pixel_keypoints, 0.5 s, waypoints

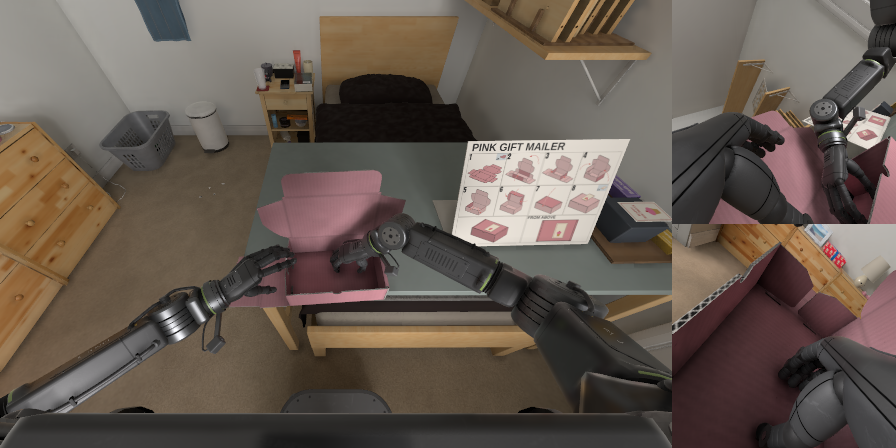R 37 125 692, -1 61 79, -100 -8 5, 47, tips 13 12 103, 18 71 105, 4 71 105, -10 74 102, -23 75 92. L -117 109 537, 67 2 74, -50 75 43, 81, tips 13 10 103, 18 -88 105, 3 -90 106, -11 -90 102, -24 -88 86. Base. Head 0 52. Camera 1436, 0 -62 -79

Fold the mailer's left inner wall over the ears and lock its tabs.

R516534512526571510499567510t500497501i500500501m500501501r500500500l500501500 L351650533406626535407576529t500500500i500499500m500500500l500500500 B500500500
